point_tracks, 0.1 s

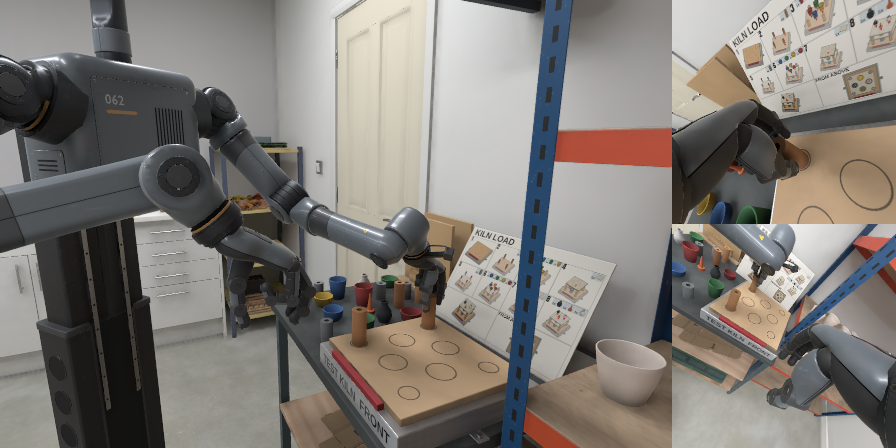R -93 124 536, 0 98 21, 94 -7 34, 50, tips 17 13 124, 27 80 125, 6 80 125, -13 40 67. L 223 182 906, 1 98 20, -58 17 -80, 37, tips 17 -20 124, 26 -73 125, 6 -73 125, -13 -41 61. Base. Camera 498, 0 -98 -21
0: (264.8, 228.5, 0.511)
1: (242.5, 316.6, 0.524)
2: (292.8, 308.9, 0.548)
3: (0.017, 0.013, 0.124)
4: (0.027, 0.080, 0.125)
5: (0.006, 0.080, 0.125)
6: (-0.013, 0.040, 0.067)
10: (432.1, 251.5, 0.882)
11: (425.1, 304.9, 0.884)
12: (434.4, 296.9, 0.929)
13: (0.017, -0.020, 0.124)
14: (0.026, -0.073, 0.125)
15: (0.006, -0.073, 0.125)
16: (-0.013, -0.041, 0.061)
base: (0.000, 0.000, 0.000)

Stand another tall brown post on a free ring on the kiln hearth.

0: (264.8, 228.4, 0.511)
1: (242.6, 316.5, 0.524)
2: (292.6, 308.9, 0.548)
3: (0.017, 0.014, 0.124)
4: (0.026, 0.080, 0.125)
10: (432.0, 248.4, 0.882)
11: (425.0, 301.9, 0.883)
12: (434.3, 294.0, 0.929)
14: (0.026, -0.074, 0.125)
16: (-0.013, -0.040, 0.065)
